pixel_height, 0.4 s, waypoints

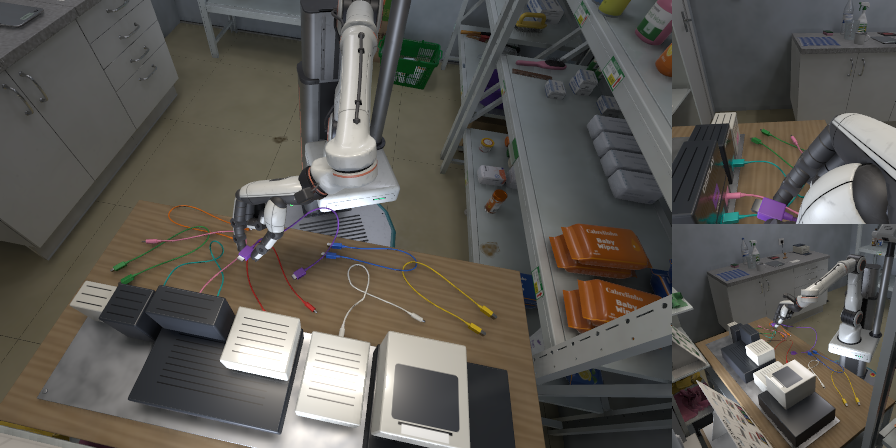R -148 611 354, -30 83 -47, -85 -1 53, 5, tips 22 48 176, 22 84 178, 10 64 88, -14 61 80, -31 60 72. Base. Camera 810, 5 82 57, 100 -5 0

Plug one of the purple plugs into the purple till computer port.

R245269105509473493495t502519494i503480493m500500500r499500500l501500500 B500500500
